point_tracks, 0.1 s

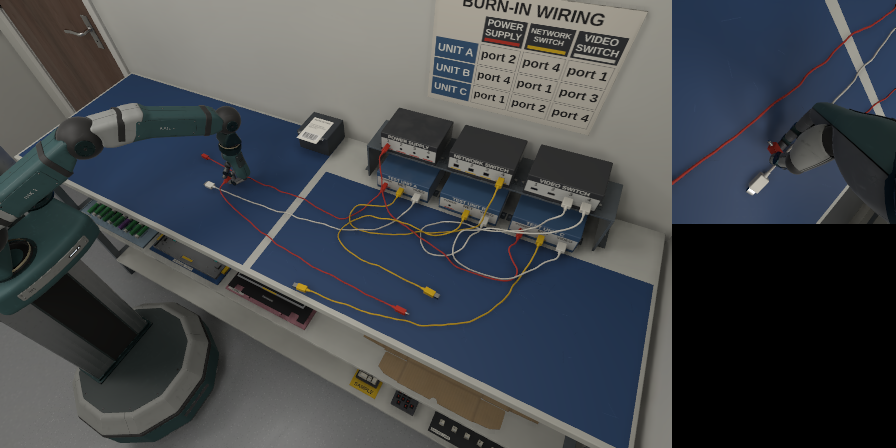R -346 -146 1338, -61 35 71, 67 70 23, 1, tips 15 36 125, 16 58 126, 7 45 63. Base. Camera 1819, -10 -61 -78
0: (244.4, 160.6, 1.253)
1: (225.1, 175.3, 1.336)
2: (229.8, 180.0, 1.341)
3: (0.015, 0.036, 0.125)
4: (0.016, 0.058, 0.126)
5: (0.007, 0.045, 0.063)
base: (0.000, 0.000, 0.000)

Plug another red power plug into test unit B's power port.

0: (248.0, 159.1, 1.270)
1: (228.8, 174.2, 1.353)
2: (233.4, 178.6, 1.357)
3: (0.017, 0.051, 0.120)
4: (0.018, 0.043, 0.121)
5: (0.007, 0.045, 0.062)
